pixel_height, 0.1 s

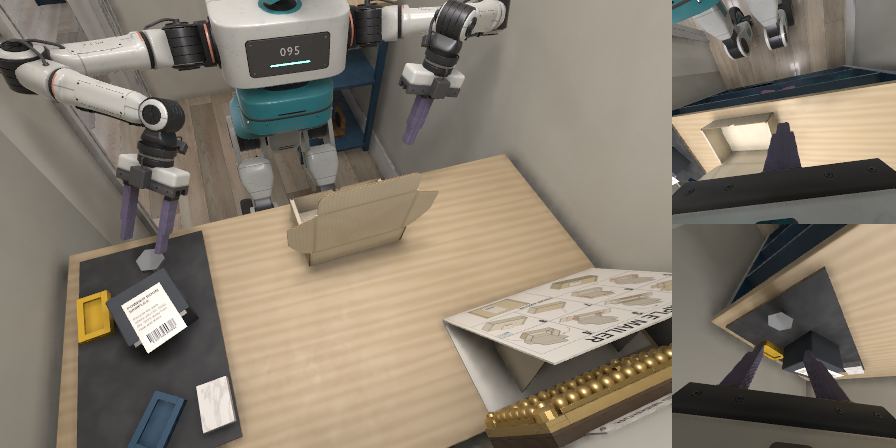R -362 650 366, -24 74 -62, 93 0 -37, 73. L 211 588 637, -15 96 -22, 95 20 25, 0. Base. Camera 751, 5 84 54, 100 -6 0

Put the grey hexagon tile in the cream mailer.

R143249064500499500500 L408137163 B500500500
